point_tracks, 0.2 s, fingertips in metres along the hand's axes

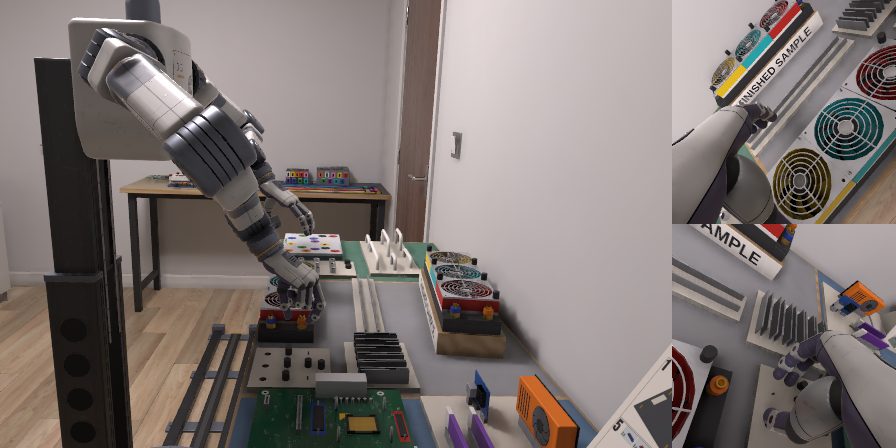R -75 185 1026, -3 97 22, 97 8 -23, 31, tips 15 23 125, 23 69 126, 6 70 126, -10 40 66, -21 39 60. L -145 20 1342, -4 97 23, -95 -10 28, 96, tips 15 28 114, 21 -121 115, 4 -122 116, -13 -122 112, -28 -117 92. Base. Camera 1299, 3 -97 -22
0: (299.2, 257.1, 0.999)
1: (286.7, 311.8, 1.031)
2: (310.6, 314.8, 1.020)
3 thumb: (0.015, 0.023, 0.125)
4 index: (0.023, 0.069, 0.126)
5 middle: (0.006, 0.070, 0.126)
6 ring: (-0.010, 0.040, 0.066)
7 little: (-0.021, 0.039, 0.060)
10: (281.4, 186.2, 1.315)
11: (261.2, 228.3, 1.358)
12: (301.1, 232.8, 1.326)
13 thumb: (0.015, 0.028, 0.114)
14 index: (0.021, -0.121, 0.115)
15 middle: (0.004, -0.122, 0.116)
16 ring: (-0.013, -0.122, 0.112)
17 little: (-0.028, -0.117, 0.092)
base: (0.000, 0.000, 0.000)

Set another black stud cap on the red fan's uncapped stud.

0: (290.4, 271.5, 0.978)
1: (277.7, 327.3, 1.009)
2: (302.5, 329.6, 1.001)
4 index: (0.023, 0.070, 0.126)
6 ring: (-0.010, 0.041, 0.066)
7 little: (-0.022, 0.040, 0.059)
10: (281.4, 186.2, 1.316)
11: (261.2, 228.2, 1.359)
12: (301.1, 232.8, 1.326)
15 middle: (0.004, -0.122, 0.115)
16 ring: (-0.012, -0.121, 0.112)
17 little: (-0.028, -0.119, 0.092)
